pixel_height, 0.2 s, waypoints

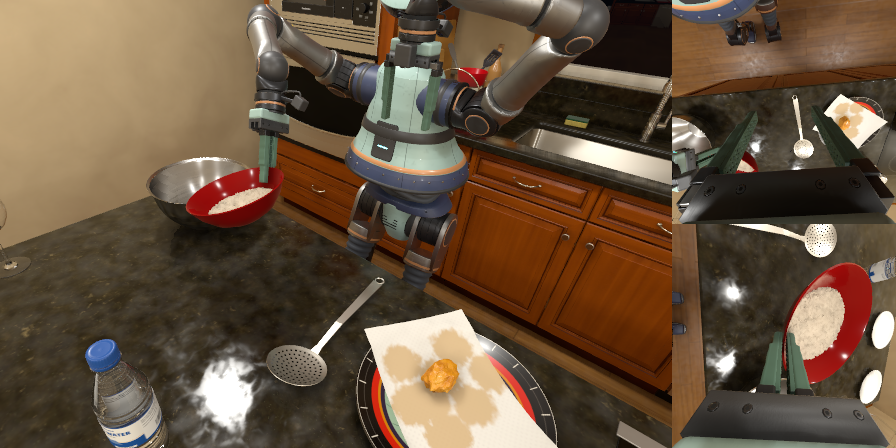R -136 374 736, -4 88 -47, -63 -38 -67, 6. L 144 230 726, 0 100 0, 75 0 -66, 80. Camera 576, 2 55 83, 100 -4 0

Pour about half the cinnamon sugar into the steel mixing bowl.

R266165212498514490495 L404117346500500500500
